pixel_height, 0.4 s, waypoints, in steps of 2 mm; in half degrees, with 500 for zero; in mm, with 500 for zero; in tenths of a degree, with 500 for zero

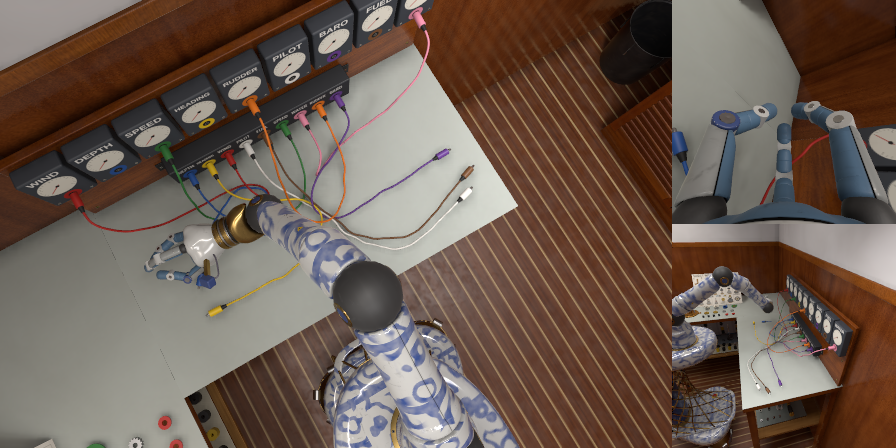R -357 1010 98, -89 29 -36, -46 -50 73, 20, tips 0 -18 146, 16 9 146, -15 9 147. Base. Camera 2018, 0 98 18, 100 0 0

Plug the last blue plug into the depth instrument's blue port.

R191263468514455477500t500499500i500500500m500500500 B500500500
